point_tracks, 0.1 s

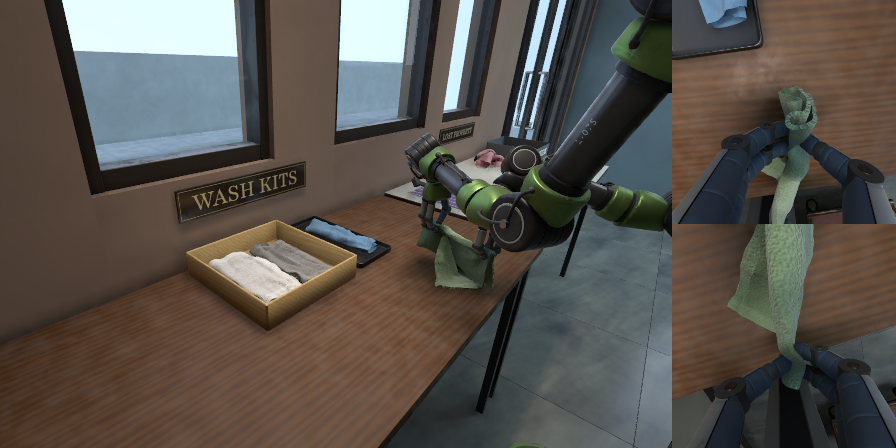R 373 77 935, -1 90 44, 82 -25 52, 0, tips 0 1 143, 12 17 146, -12 16 146. L 273 7 1057, -1 89 45, 81 -25 52, 7, tips 0 23 144, 12 0 146, -12 0 145. Base. Camera 546, 4 -91 -41
0: (492.4, 210.2, 0.882)
1: (480.7, 254.9, 0.930)
2: (485.6, 252.5, 0.941)
3: (0.000, 0.001, 0.143)
4: (0.012, 0.017, 0.146)
5: (-0.012, 0.016, 0.146)
10: (437.1, 185.9, 1.003)
11: (434.4, 224.3, 1.064)
12: (428.1, 226.7, 1.050)
13: (0.000, 0.023, 0.144)
14: (0.012, 0.000, 0.146)
15: (-0.012, 0.000, 0.145)
base: (0.000, 0.000, 0.000)

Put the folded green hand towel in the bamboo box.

0: (492.5, 210.3, 0.883)
1: (480.8, 254.9, 0.931)
2: (485.7, 252.6, 0.941)
3: (0.000, 0.022, 0.128)
4: (0.012, -0.006, 0.136)
5: (-0.012, -0.005, 0.137)
10: (437.0, 185.8, 1.003)
11: (433.7, 224.5, 1.063)
12: (428.8, 226.3, 1.052)
13: (0.000, -0.003, 0.132)
14: (0.012, 0.021, 0.133)
15: (-0.012, 0.017, 0.135)
base: (0.013, 0.055, -0.117)
